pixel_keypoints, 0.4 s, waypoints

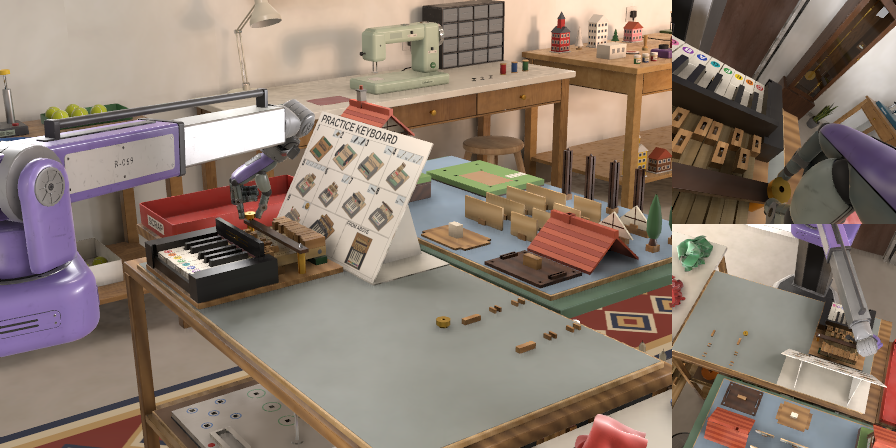R -189 -24 2069, 3 95 31, -99 7 -13, 5, tips 15 30 122, 15 66 123, 6 36 86, -8 31 77, -18 32 70. Base. Camera 714, -4 -95 -31

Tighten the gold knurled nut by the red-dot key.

R410403500417482499410482501t502521491i504478494m500496493r500499494l503499493 B500500500
